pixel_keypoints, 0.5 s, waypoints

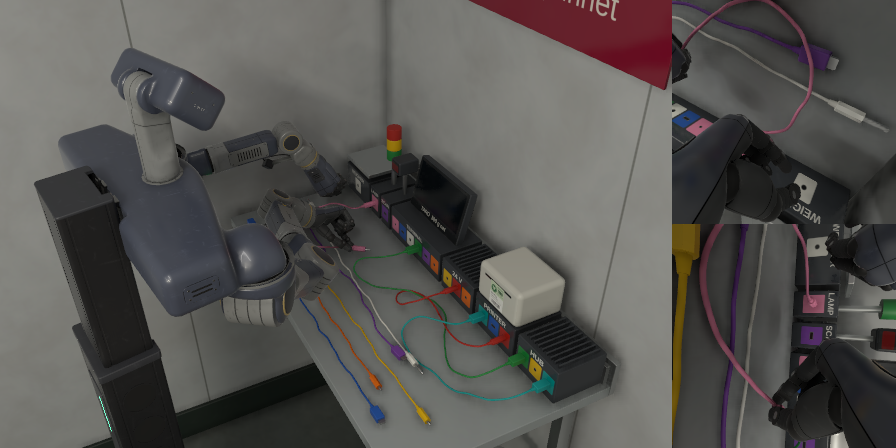R 34 51 1781, 68 72 14, 43 -55 72, 0, tips 14 34 125, 17 51 125, 6 44 68, -10 41 61, -21 40 55. L -3 -114 1931, 46 -3 89, -33 -93 14, 5, tips 15 -33 124, 16 -61 125, 6 -44 74, -10 -40 66, -22 -39 60. Base. Camera 1091, -5 -82 -57

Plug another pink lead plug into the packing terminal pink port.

R487472481522513497522504502t501509498i501495498m500500501r500500500l500500500 L477436500495429500499446500t500500500i499499500m500500500r500500500l501500500 B500500500
